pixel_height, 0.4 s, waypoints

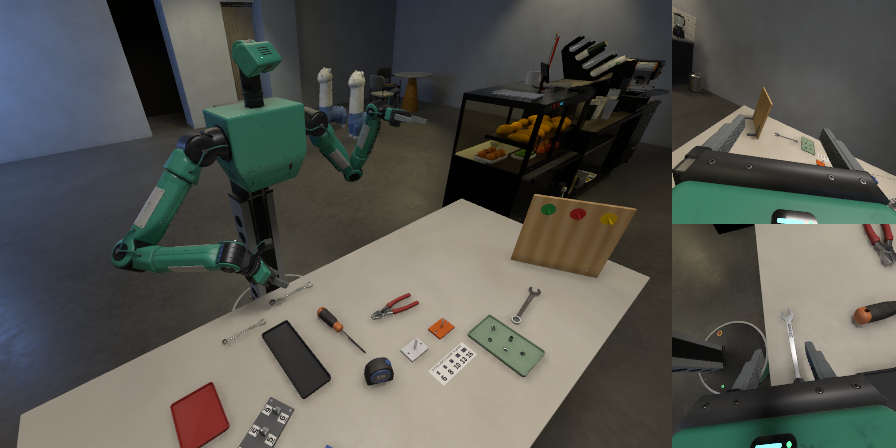R -204 706 767, 51 77 38, 59 1 -81, 60. L 320 329 1277, 70 7 -71, -68 -23 -70, 110. Base. Camera 785, -1 54 84, 100 2 0

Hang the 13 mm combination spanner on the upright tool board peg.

R281290032500500500472 L415120456 B500500500
